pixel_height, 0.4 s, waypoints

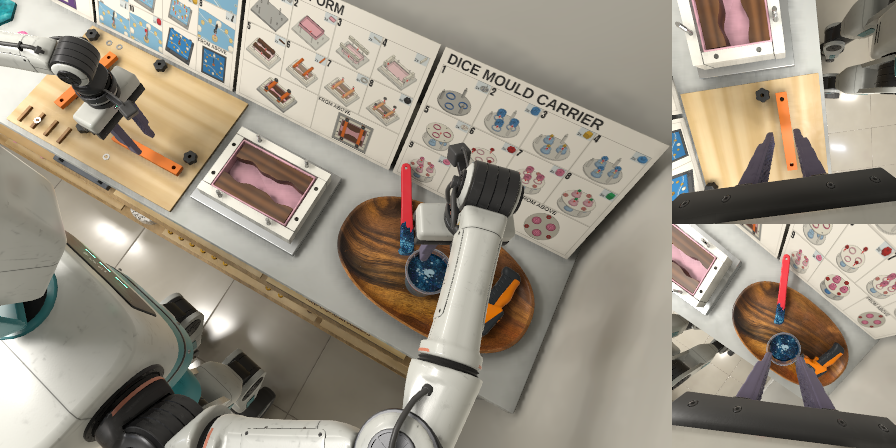R 178 751 211, 0 100 0, 100 0 -2, 45. L -419 877 498, 1 100 1, -49 1 -87, 36. Base. Camera 962, 0 94 33, 100 0 0

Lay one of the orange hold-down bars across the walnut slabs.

R440251212500500500500 L145151030500500501500 B500500500
